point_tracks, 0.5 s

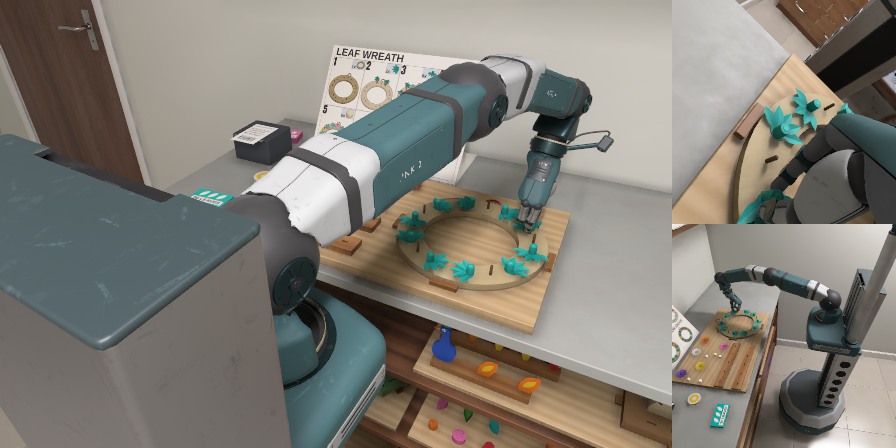R 380 -3 943, 11 68 72, -58 63 -51, 3, tips 15 34 125, 16 59 126, 7 45 65. Base. Camera 595, -3 -83 -56
0: (541.5, 175.3, 0.857)
1: (531.8, 218.0, 0.949)
2: (527.4, 225.3, 0.938)
3: (0.015, 0.034, 0.125)
4: (0.016, 0.059, 0.126)
5: (0.007, 0.045, 0.065)
base: (0.000, 0.000, 0.000)

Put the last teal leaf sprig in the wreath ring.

0: (541.0, 177.5, 0.859)
1: (531.1, 220.3, 0.951)
2: (527.2, 226.7, 0.941)
3: (0.015, 0.038, 0.124)
4: (0.016, 0.055, 0.125)
